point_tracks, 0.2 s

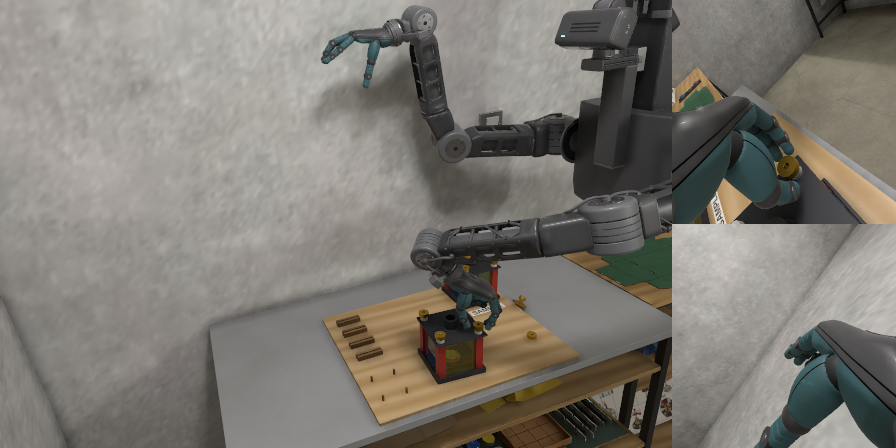R 28 -379 1179, -49 84 22, -84 -39 -38, 96, tips 15 -12 123, 21 106 124, 4 106 125, -13 107 122. L 331 232 1112, 10 91 39, -99 8 8, 31, tips 13 -25 124, 24 -70 125, 7 -71 125, -10 -42 58. Base. Camera 830, -10 -91 -39
0: (370.7, 25.2, 1.153)
1: (365.1, 82.1, 1.201)
2: (326.3, 58.1, 1.158)
3: (0.015, -0.012, 0.123)
4: (0.021, 0.106, 0.124)
5: (0.004, 0.106, 0.125)
6: (-0.013, 0.107, 0.122)
10: (477.0, 277.7, 1.065)
11: (465.3, 322.9, 1.114)
12: (487.3, 321.6, 1.110)
13: (0.013, -0.025, 0.124)
14: (0.024, -0.070, 0.125)
15: (0.007, -0.071, 0.125)
16: (-0.010, -0.042, 0.058)
base: (0.000, 0.000, 0.000)

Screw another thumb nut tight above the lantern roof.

0: (370.7, 25.3, 1.153)
1: (365.1, 82.1, 1.201)
2: (326.3, 58.1, 1.157)
10: (476.7, 278.0, 1.064)
11: (466.9, 326.3, 1.101)
12: (485.0, 318.9, 1.120)
13: (0.015, -0.023, 0.124)
14: (0.024, -0.071, 0.125)
16: (-0.010, -0.041, 0.064)
